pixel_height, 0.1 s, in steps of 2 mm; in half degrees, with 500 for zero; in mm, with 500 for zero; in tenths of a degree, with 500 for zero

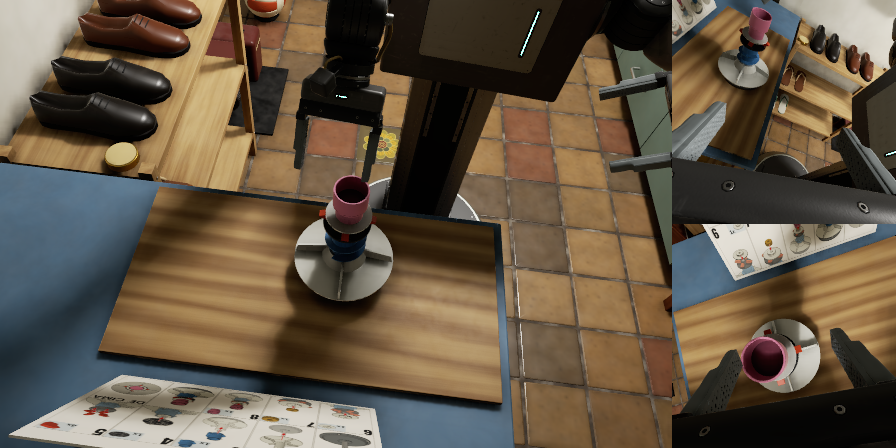R 23 608 499, -11 86 -51, -98 0 21, 88. L 429 561 546, -86 49 14, 4 -22 97, 110. Base. Camera 1743, 4 84 55, 100 -5 0

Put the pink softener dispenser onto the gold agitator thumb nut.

R300156572500500500508 L612127591500500500500
